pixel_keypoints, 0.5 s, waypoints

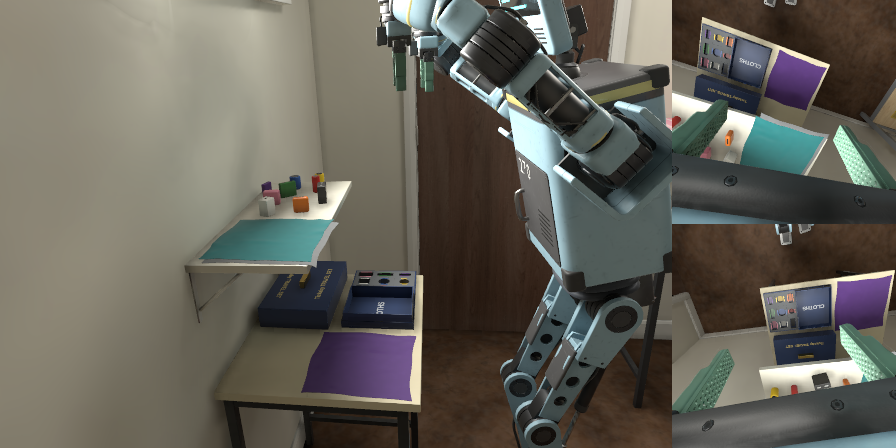R 241 -369 1304, 7 94 35, -7 35 -93, 110. L 136 -303 1049, 7 93 35, -7 35 -93, 110. Base. Camera 751, -8 -93 -35

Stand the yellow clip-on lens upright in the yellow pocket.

R589220500 L560198500564292500561284500 B561573473
